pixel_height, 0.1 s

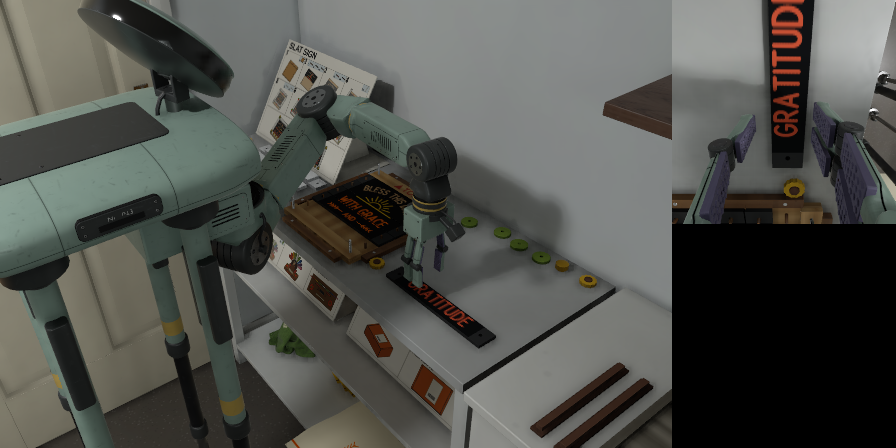R 143 784 1018, -1 100 1, -82 0 -58, 55. Base. Camera 848, -3 55 84, 100 5 0

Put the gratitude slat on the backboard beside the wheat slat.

R436281055499501499500
